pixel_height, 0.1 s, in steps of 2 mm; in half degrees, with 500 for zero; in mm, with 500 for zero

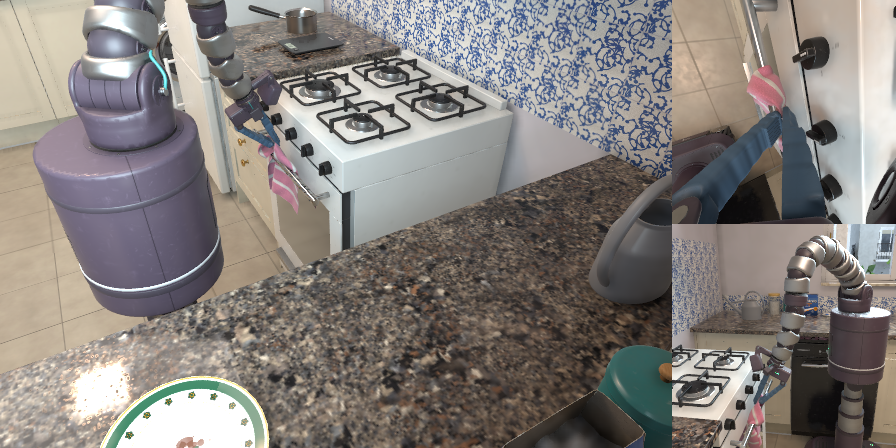R -203 740 1372, 32 90 29, 83 -41 38, 2. Camera 1542, -1 61 79, 100 1 0

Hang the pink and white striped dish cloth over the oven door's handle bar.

R268147393499499498498
